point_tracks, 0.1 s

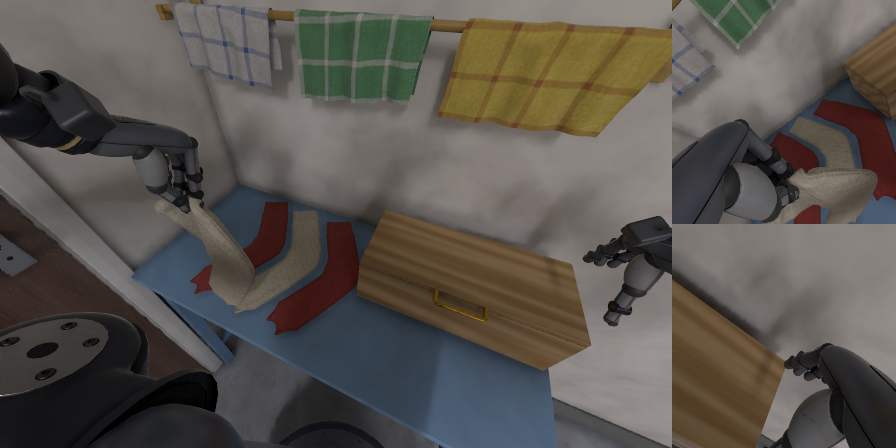R 425 97 405, 0 71 71, 42 -64 64, 96, tips 15 -12 123, 21 106 124, 4 106 125, -13 107 122, -28 104 102. L -209 -35 367, 0 71 71, -42 64 -64, 0, tips 15 -36 124, 21 -50 126, 5 -48 125, -12 -47 122, -28 -49 109. Base. Head 25 45. Camera 588, 0 -71 -71
0: (672.8, 232.9, 0.320)
1: (612.0, 316.1, 0.367)
2: (593.5, 257.5, 0.442)
3: (0.015, -0.012, 0.123)
4: (0.021, 0.106, 0.124)
5: (0.004, 0.106, 0.125)
6: (-0.013, 0.107, 0.122)
7: (-0.028, 0.104, 0.102)
10: (146.2, 115.3, 0.282)
11: (184.7, 202.9, 0.361)
12: (195.5, 194.8, 0.374)
13: (0.015, -0.036, 0.124)
14: (0.021, -0.050, 0.126)
15: (0.005, -0.048, 0.125)
16: (-0.012, -0.047, 0.122)
17: (-0.028, -0.049, 0.109)
base: (0.000, 0.000, 0.000)
head: (0.435, 0.787)

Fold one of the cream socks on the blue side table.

0: (672.4, 232.8, 0.320)
1: (611.7, 315.9, 0.368)
2: (593.3, 257.4, 0.442)
10: (152.9, 127.0, 0.289)
11: (189.5, 210.6, 0.367)
12: (200.0, 202.4, 0.380)
13: (0.020, -0.073, 0.106)
14: (0.018, -0.028, 0.114)
15: (0.005, -0.039, 0.119)
16: (-0.012, -0.048, 0.122)
